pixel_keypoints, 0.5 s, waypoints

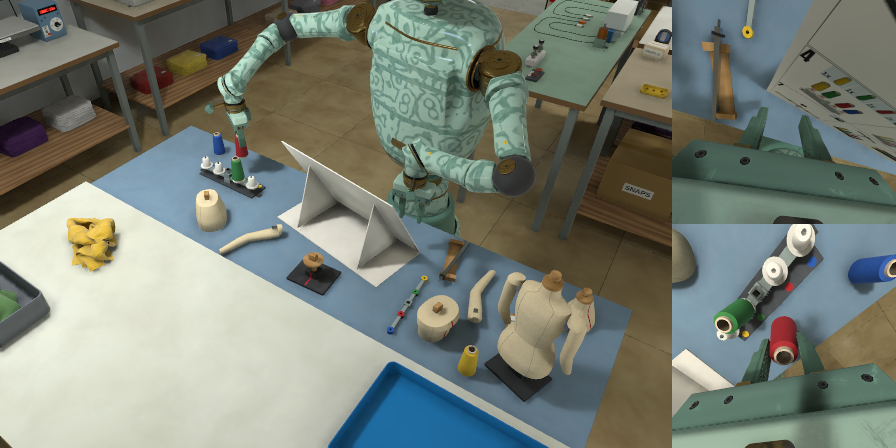R -334 -292 1843, 1 75 66, -39 -60 70, 36. L 219 -24 1540, 0 76 65, -89 -30 35, 44. Base. Camera 1135, 0 -75 -66

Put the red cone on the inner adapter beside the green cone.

R373327481381379484378369480 L577437500 B500500500
